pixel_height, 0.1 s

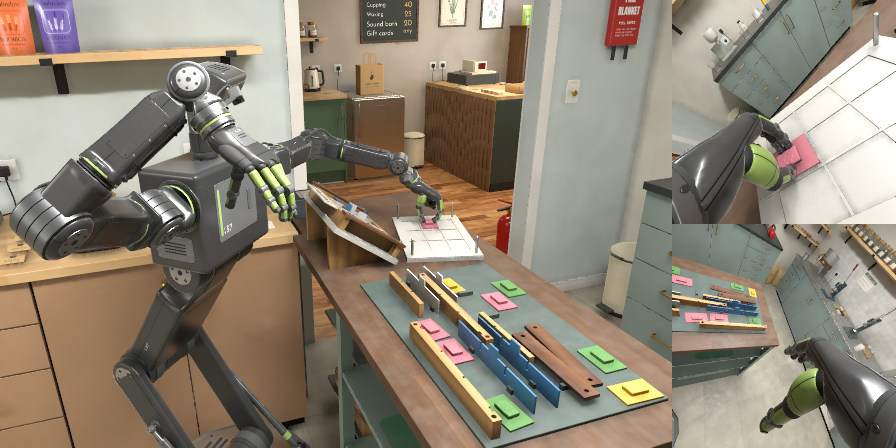R -136 290 837, 0 100 0, 91 0 -41, 96, tips 15 -12 123, 21 106 124, 4 106 125, -13 107 122, -28 104 102. L 303 648 1694, 1 100 0, -100 1 -1, 21, tips 15 -27 124, 23 -63 125, 6 -63 125, -10 -43 56, -22 -42 51. Base. Camera 687, -1 36 93, 100 3 0

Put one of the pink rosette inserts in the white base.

L428219035500500500485t501485496i499507498m500509496r500500500l500500500 B500500500
